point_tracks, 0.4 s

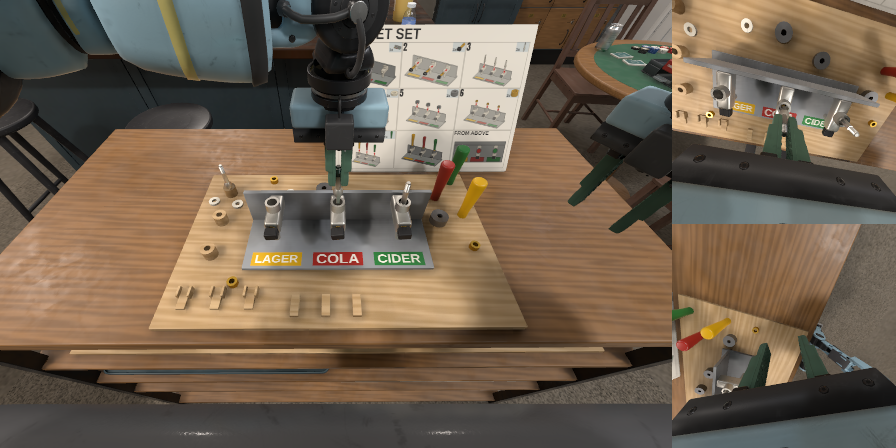R 324 -19 326, 0 63 78, 50 67 -54, 40. L 3 -72 404, 0 63 78, 100 0 0, 7. Base. Head 0 51. Camera 436, 0 -63 -78
0: (707.1, 114.5, 0.233)
1: (576.4, 192.3, 0.343)
2: (627.8, 223.8, 0.310)
10: (338.2, 95.6, 0.310)
11: (346.4, 175.2, 0.404)
12: (328.2, 175.2, 0.403)
base: (0.000, 0.000, 0.000)
head: (-0.001, 0.891)

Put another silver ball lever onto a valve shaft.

0: (706.7, 114.5, 0.233)
1: (576.3, 192.2, 0.343)
2: (627.6, 223.7, 0.310)
10: (338.3, 104.3, 0.318)
11: (344.0, 180.4, 0.412)
12: (330.7, 180.4, 0.412)
